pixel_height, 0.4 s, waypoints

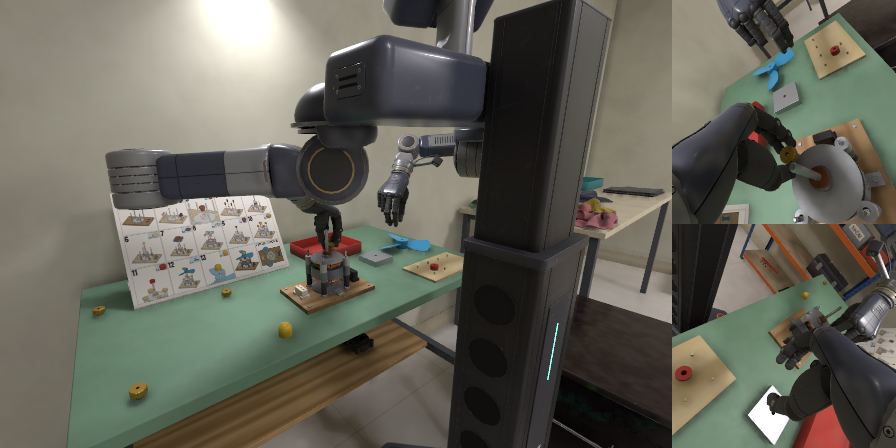R 178 236 923, 0 100 0, -55 0 -84, 40, tips 15 19 124, 24 74 125, 6 74 125, -10 41 66, -21 39 59. L -21 270 816, 6 100 1, -65 5 -75, 16, tips 14 -29 125, 25 -59 126, 5 -60 125, -10 -43 56, -22 -42 51. Base. Camera 388, 0 26 97, 100 2 0

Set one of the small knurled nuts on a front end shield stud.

R396219151500500500499t500500500i500500500m500500500r500500499l501500500 L329243114500562500485t503481494i497510496m500506498r500500500l500500500 B500500500
